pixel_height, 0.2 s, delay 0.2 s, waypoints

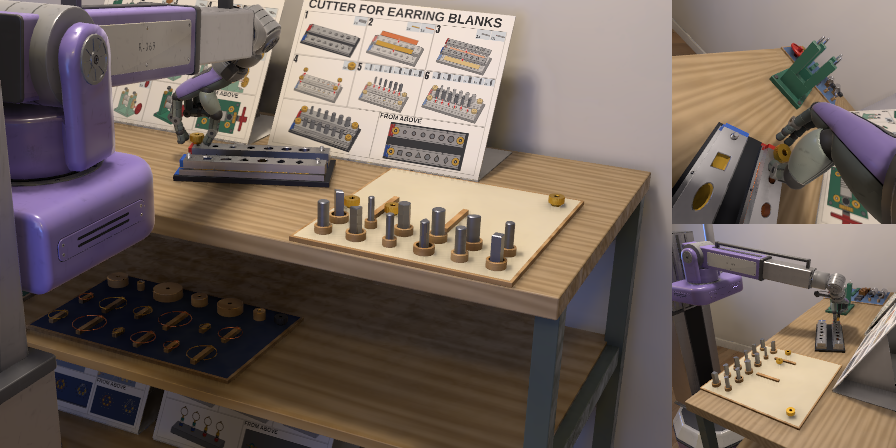R -243 572 1862, -1 100 4, -96 -3 29, 30, tips 15 25 122, 24 70 123, 6 70 123, -9 32 78, -18 32 70. Base. Camera 626, 0 37 93, 100 -1 0

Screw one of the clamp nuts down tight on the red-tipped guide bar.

R194135054496433501501t499499499i500501500m500501500r500500500l500500500 B500500500
